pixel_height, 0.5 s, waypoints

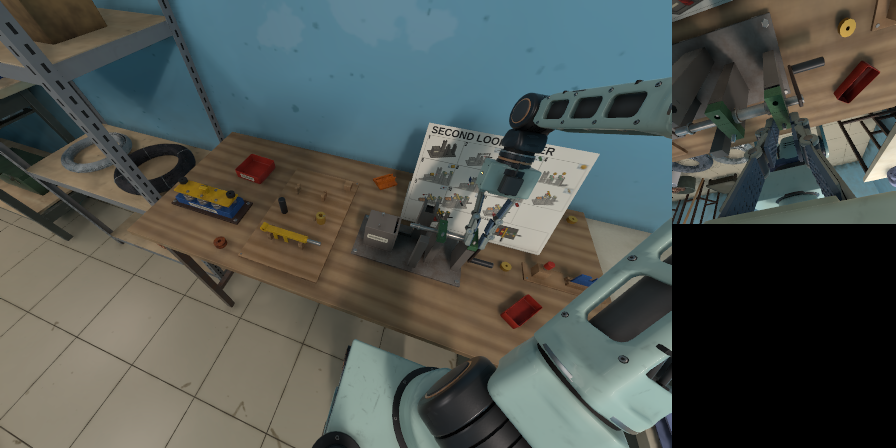R 343 499 331, -16 89 -44, 94 0 -35, 19. Base. Camera 641, 0 80 60, 100 0 0

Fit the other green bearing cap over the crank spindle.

R475238138500500500511 B500500500
